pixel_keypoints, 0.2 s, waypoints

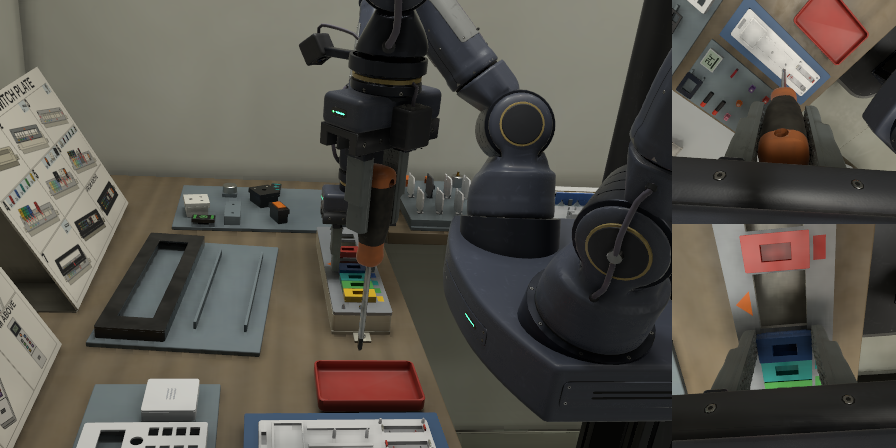R 27 60 1092, -8 92 39, 99 3 13, 45. L 36 -10 675, -7 92 39, 73 -22 65, 33. Base. Camera 529, 7 -92 -38

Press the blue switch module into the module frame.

R522457503498562503533564502 L548300500542480484529487516 B500500500
